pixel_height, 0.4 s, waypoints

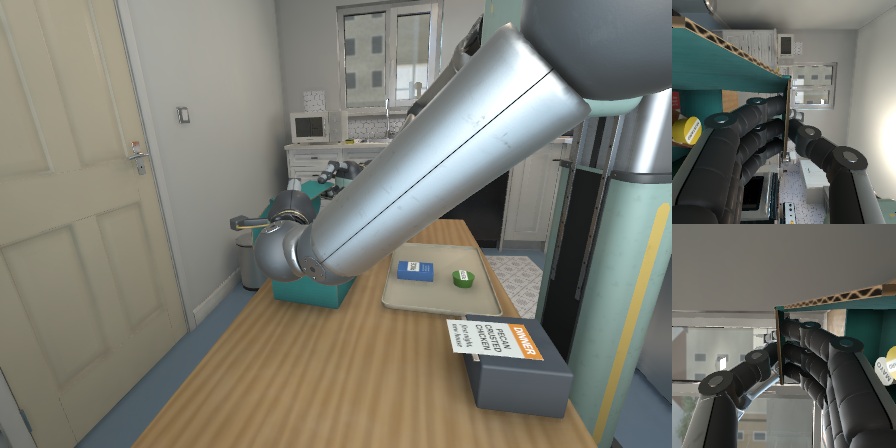R -36 151 749, -60 -3 -80, -8 100 3, 0, tips 0 -11 145, 23 5 146, 0 5 146, -23 4 146. L -83 150 600, -6 -3 100, 8 -100 -2, 0, tips 0 10 145, 23 -6 147, 0 -6 146, -23 -6 146. Base. Camera 359, -1 32 95, 100 4 0

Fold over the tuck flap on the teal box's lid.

R322191190510500534501t500512494i500496499m500497499r500494497 L294207195510499535500t500487494i500508497m500505498r500505498 B500500500
